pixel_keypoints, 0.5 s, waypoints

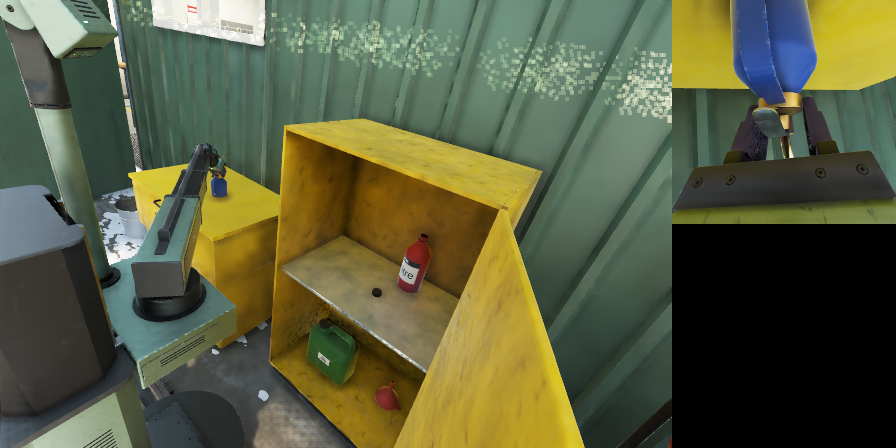R -586 -260 1570, 0 34 94, -98 -20 7, 39. Base. Camera 809, 14 -87 -48

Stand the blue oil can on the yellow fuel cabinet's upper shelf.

R363415416368430426357430410
